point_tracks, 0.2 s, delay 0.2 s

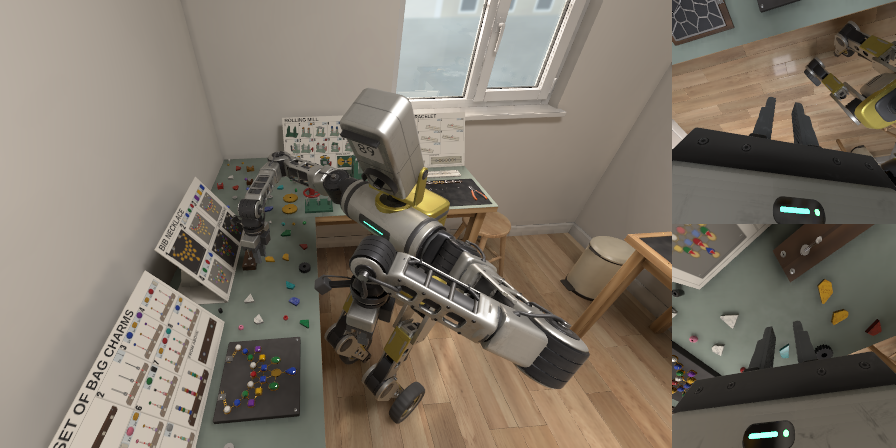R -268 116 1092, 1 78 63, 26 -61 75, 26. L 60 218 620, 1 77 63, 37 -59 72, 24. Base. Camera 877, -1 -78 -63
0: (253.8, 229.7, 1.017)
1: (256.8, 260.1, 1.075)
2: (262.5, 251.2, 1.110)
10: (368.4, 293.5, 0.544)
11: (368.0, 321.8, 0.636)
12: (361.4, 340.3, 0.604)
base: (0.000, 0.000, 0.000)

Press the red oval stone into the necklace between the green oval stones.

0: (257.4, 208.6, 1.110)
1: (259.4, 237.5, 1.168)
2: (265.5, 230.1, 1.202)
10: (368.5, 293.4, 0.544)
11: (368.1, 321.8, 0.636)
12: (361.5, 340.3, 0.604)
